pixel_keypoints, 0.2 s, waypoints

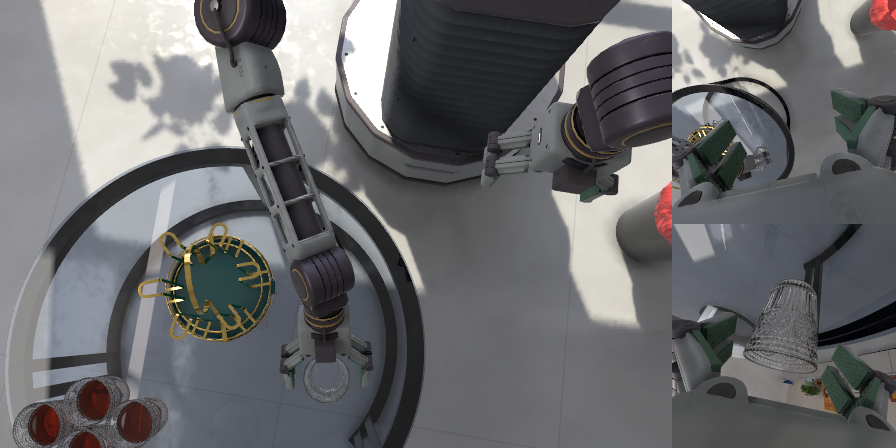R -15 263 882, 2 81 58, 100 -3 1, 112. L 254 -61 647, 0 20 98, 99 16 -4, 112. Camera 1450, 0 -21 -98

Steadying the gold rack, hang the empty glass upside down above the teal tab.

R488658505453731505528727505 L741376500749439500646415500
